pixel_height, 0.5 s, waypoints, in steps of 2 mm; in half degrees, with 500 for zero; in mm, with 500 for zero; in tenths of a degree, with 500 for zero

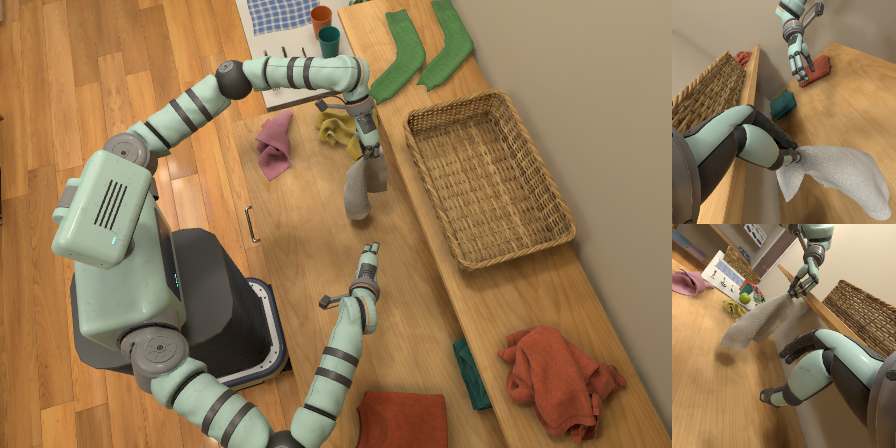R 38 1087 343, 9 94 33, 26 -35 90, 50, tips 13 8 104, 18 70 105, 4 71 105. L 41 1015 595, 4 100 -7, -49 8 87, 0, tips 13 -27 105, 18 -40 105, 4 -39 105. Base. Camera 2130, -3 93 38, 100 4 0

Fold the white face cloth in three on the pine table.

R367263514497493502501t500500500i500500500m500500500 L352166539500505500499t502472487i497518491m500509495 B500500500
